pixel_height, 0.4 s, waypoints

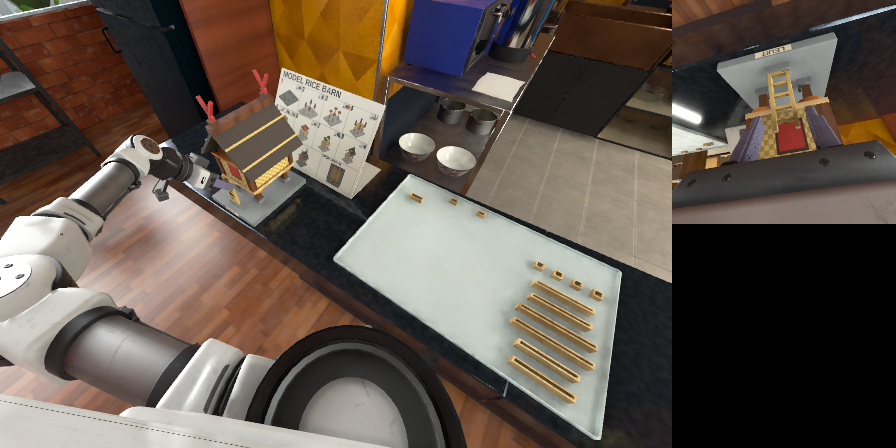R -328 519 558, 36 79 49, -81 0 59, 56. Base. Head 8 52. Camera 649, 0 79 61, 100 0 0

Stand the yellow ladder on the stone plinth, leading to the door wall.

R200175185500500500500 B500500500
